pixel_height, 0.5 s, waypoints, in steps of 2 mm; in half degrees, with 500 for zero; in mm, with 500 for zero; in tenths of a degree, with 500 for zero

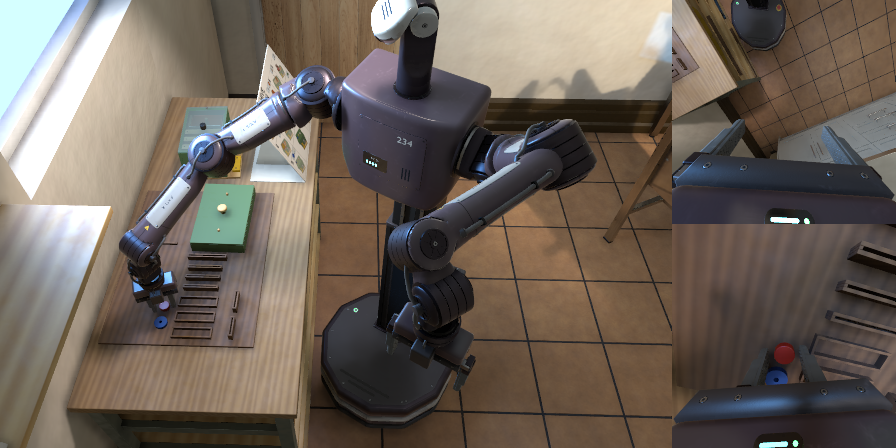R -496 1379 833, 0 100 0, 95 0 30, 42. L 142 862 408, 0 100 0, 85 0 -53, 110. Base. Camera 2266, 0 77 63, 100 1 0

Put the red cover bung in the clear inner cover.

R163304444500499500477 L424363702500500500500
